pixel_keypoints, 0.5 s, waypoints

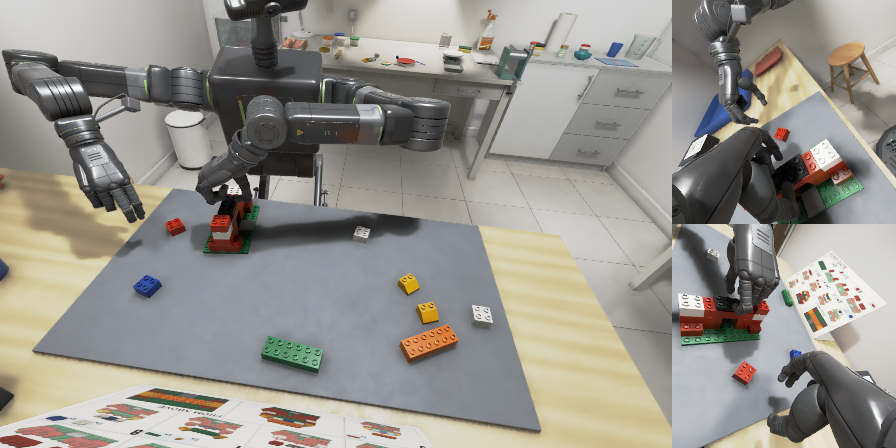R -428 -34 653, -5 73 68, 65 54 -54, 45, tips 15 17 124, 24 76 126, 7 76 125, -10 40 66, -21 39 60. L -236 -46 683, -5 73 68, 100 2 6, 19, tips 16 -23 107, 17 -70 108, 6 -43 71, -10 -40 63, -21 -39 57. Base. Camera 525, 5 -74 -68

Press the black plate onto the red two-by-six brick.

R270399500291464498300486503t500500500i500500500m500500500r500500500l500500500 L380395496399468495386468496t501494499i501510500m500500503r500500503l501500503 B500500500
